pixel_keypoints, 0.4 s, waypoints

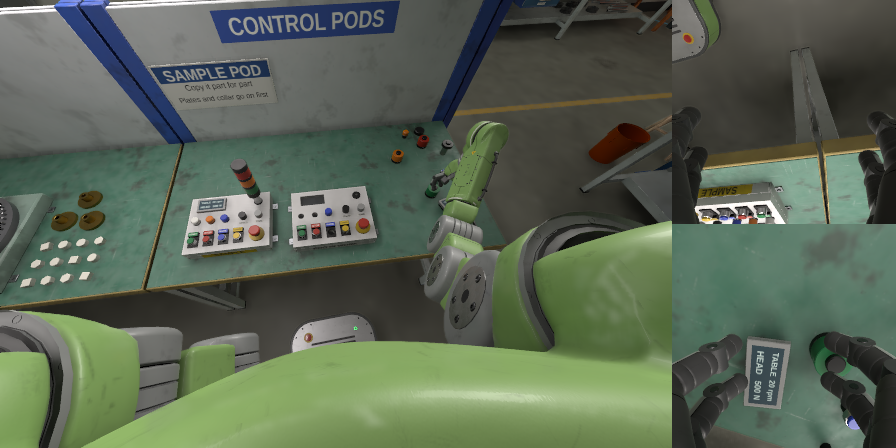R 406 -114 829, -1 47 88, -55 -74 39, 64, tips 18 -40 146, 18 40 146, -18 39 146, -18 -40 146. L -587 346 551, 3 16 99, -99 -9 5, 126, tips 18 74 147, 18 -74 147, -18 -74 147, -18 74 147. Base. Head -10 62. Camera 773, 0 -47 -88

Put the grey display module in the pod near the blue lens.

R638425535628469530614443532t500500500i500500500r500500500 L195751500 B500500500
